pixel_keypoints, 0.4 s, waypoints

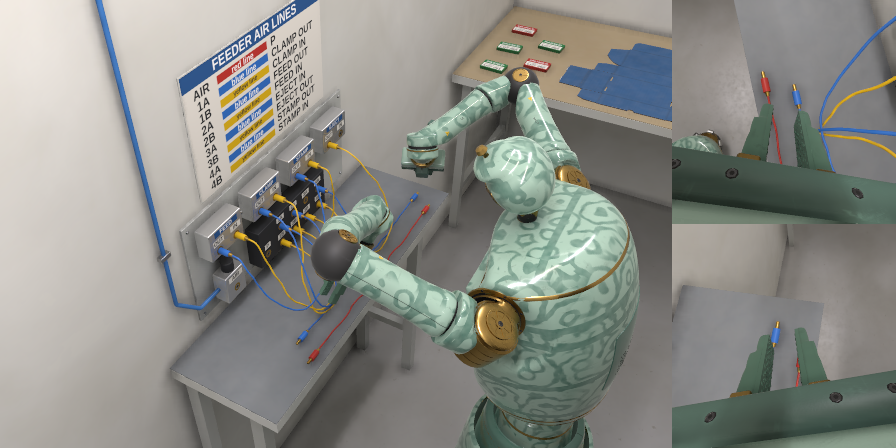R 242 -148 1953, 14 22 97, 98 8 -16, 24. L -15 159 1600, -45 85 29, -58 -52 62, 24. Base. Camera 1311, -3 -75 -66

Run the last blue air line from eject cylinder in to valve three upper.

R584426523584441522599446518 L512576523485641509500654514 B500500500
